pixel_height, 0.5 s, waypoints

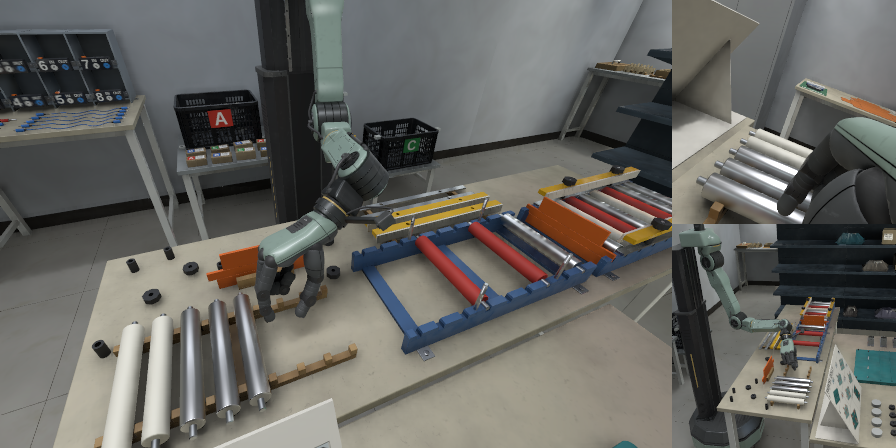R -75 408 317, -12 91 -40, -89 -28 -37, 19, tips 20 29 149, 20 82 150, 8 52 90, -13 49 80. Base. Camera 487, 1 59 81, 100 -2 0

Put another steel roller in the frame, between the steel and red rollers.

R248326066498500503499t500500500i499500500m500500500r500500499 B500500500
